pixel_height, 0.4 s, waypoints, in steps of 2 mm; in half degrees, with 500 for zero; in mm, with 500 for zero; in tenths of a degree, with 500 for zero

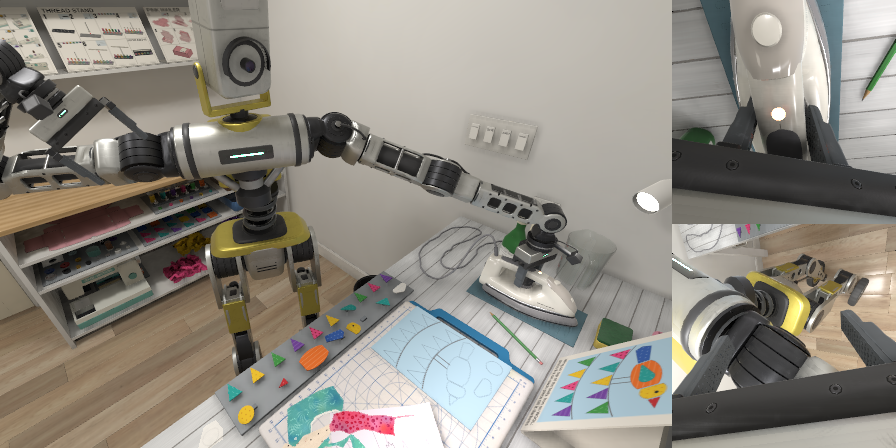R -431 225 605, 50 83 24, -54 52 -67, 110. L 533 649 690, 0 100 0, -92 0 -40, 44. Base. Camera 1489, -1 54 84, 100 2 0

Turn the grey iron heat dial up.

R118155632 L525279420500473499495 B500500500
